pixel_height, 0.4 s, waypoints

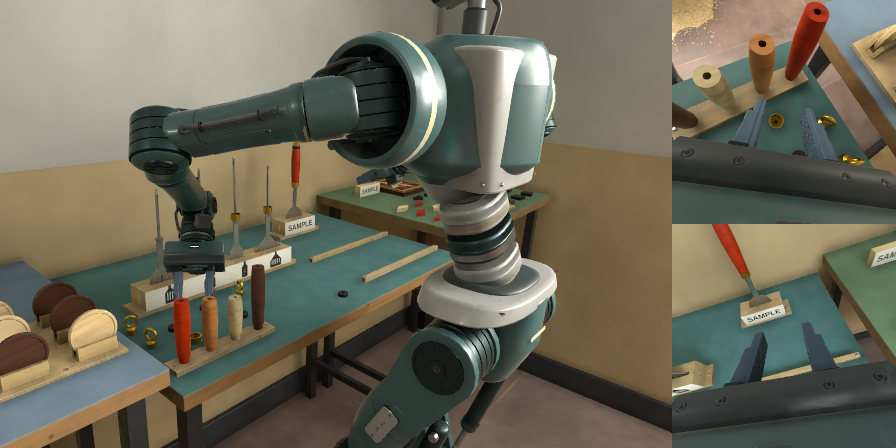R 102 295 1394, -60 50 63, 72 0 69, 42. L -246 428 838, 11 71 -70, -99 -1 -16, 42. Base. Camera 502, 1 30 95, 100 -4 0

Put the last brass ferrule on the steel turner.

R366178207 L194330022500480500500 B500500500
